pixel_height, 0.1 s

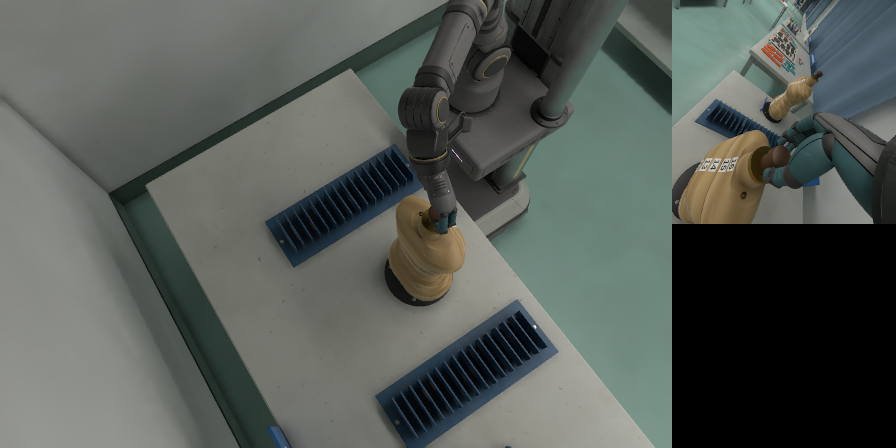R 132 900 364, 0 100 1, 26 1 -97, 33, tips 12 16 105, 18 61 105, 3 61 105. Base. Camera 1302, -6 93 36, 100 6 0

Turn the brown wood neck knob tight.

R438211402499438499499t500501500i500500499m501500501 B500500500
